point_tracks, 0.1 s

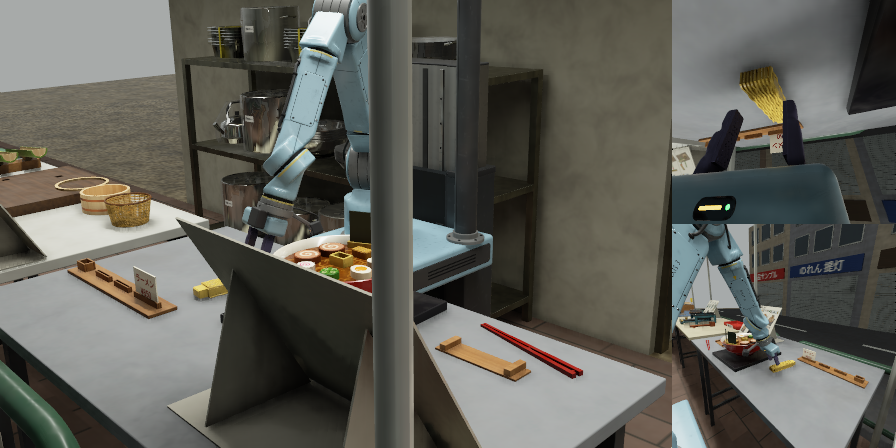R -144 67 1460, -28 96 7, 56 23 -79, 47. Base. Camera 540, -3 -96 -29
0: (277.3, 198.2, 1.452)
1: (251.5, 253.7, 1.487)
2: (268.5, 262.9, 1.434)
base: (0.000, 0.000, 0.000)

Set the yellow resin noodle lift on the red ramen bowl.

0: (274.1, 207.7, 1.456)
1: (248.7, 262.9, 1.490)
2: (264.9, 272.1, 1.438)
